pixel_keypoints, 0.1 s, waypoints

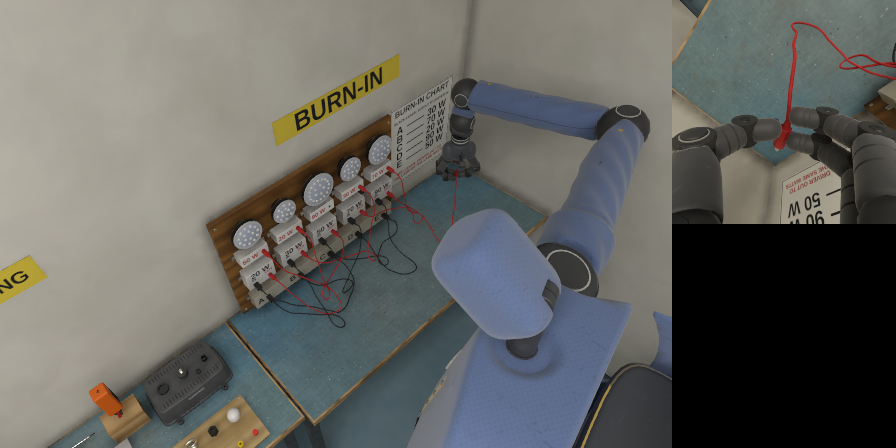R 426 -169 1727, 13 58 80, -99 1 15, 5, tips 0 -14 158, 15 14 160, -15 13 160. Base. Camera 1424, -8 -68 -73

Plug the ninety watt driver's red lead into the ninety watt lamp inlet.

R622384490621421491617421490t500507496i500494497m500492496 B500500500
